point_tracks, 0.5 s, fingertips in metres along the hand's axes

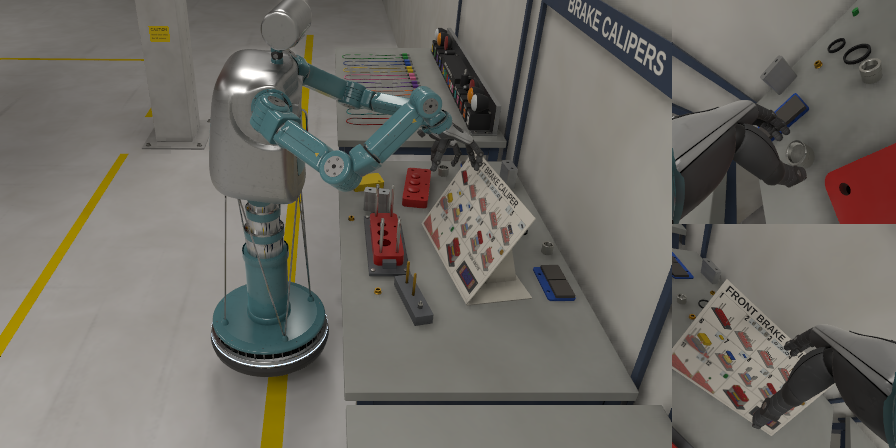R 325 -159 1691, -1 85 53, 99 -8 15, 96, tips 15 -12 123, 21 106 124, 4 106 125. L 403 -232 2310, -1 85 53, -100 -1 0, 56, tips 15 -11 124, 24 -82 125, 6 -82 125. Base. Camera 1074, 1 -85 -53
0: (458.8, 124.0, 1.627)
1: (433.3, 166.3, 1.682)
2: (473.8, 163.5, 1.700)
3 thumb: (0.015, -0.012, 0.123)
4 index: (0.021, 0.106, 0.124)
5 middle: (0.004, 0.106, 0.125)
10: (446.4, 131.4, 2.246)
11: (432.7, 160.9, 2.310)
12: (452.9, 161.2, 2.310)
13 thumb: (0.015, -0.011, 0.124)
14 index: (0.024, -0.082, 0.125)
15 middle: (0.006, -0.082, 0.125)
base: (0.000, 0.000, 0.000)

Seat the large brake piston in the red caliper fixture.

0: (458.8, 124.0, 1.627)
1: (433.3, 166.3, 1.682)
2: (473.8, 163.4, 1.700)
10: (445.7, 136.8, 2.257)
11: (432.6, 166.1, 2.321)
12: (451.9, 166.4, 2.321)
13 thumb: (0.015, -0.014, 0.124)
14 index: (0.024, -0.079, 0.125)
15 middle: (0.006, -0.079, 0.125)
